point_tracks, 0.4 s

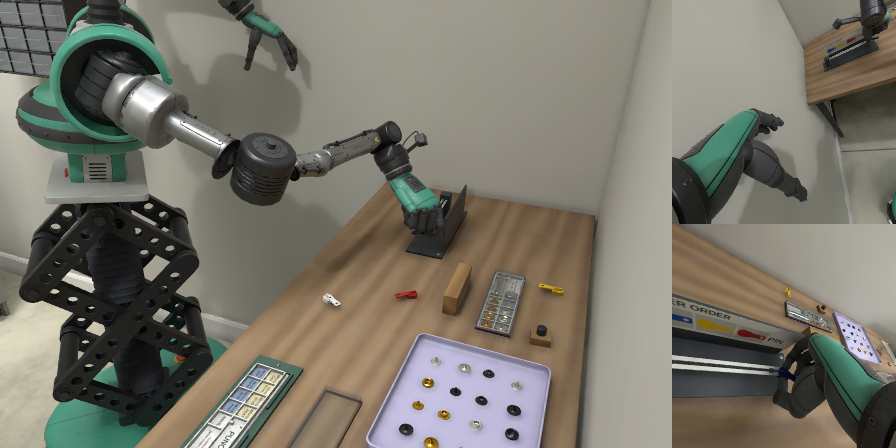R 184 23 1170, 4 88 48, 66 34 -67, 6, tips 17 31 106, 18 58 108, 6 45 65, -10 42 57, -22 41 52. L -172 -412 1428, 0 88 47, -100 1 0, 96, tips 15 12 123, 21 -106 124, 4 -106 125, -13 -107 122, -28 -104 102. Base. Camera 597, -1 -89 -46
0: (423.4, 182.6, 1.112)
1: (416.6, 231.6, 1.179)
2: (425.7, 235.9, 1.162)
3: (0.017, 0.031, 0.106)
4: (0.018, 0.058, 0.108)
5: (0.006, 0.045, 0.065)
6: (-0.010, 0.042, 0.057)
7: (-0.022, 0.041, 0.052)
10: (266.1, 16.1, 1.372)
11: (246.7, 65.1, 1.428)
12: (291.2, 64.9, 1.428)
13: (0.015, 0.012, 0.123)
14: (0.021, -0.106, 0.124)
15: (0.004, -0.106, 0.125)
16: (-0.013, -0.107, 0.122)
17: (-0.028, -0.104, 0.102)
base: (0.000, 0.000, 0.000)

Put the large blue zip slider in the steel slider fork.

0: (418.6, 186.1, 1.103)
1: (418.0, 231.6, 1.179)
2: (426.1, 235.1, 1.165)
3: (0.016, 0.032, 0.105)
4: (0.019, 0.054, 0.106)
7: (-0.021, 0.041, 0.052)
10: (266.1, 16.1, 1.372)
11: (246.7, 65.1, 1.427)
12: (291.2, 64.9, 1.428)
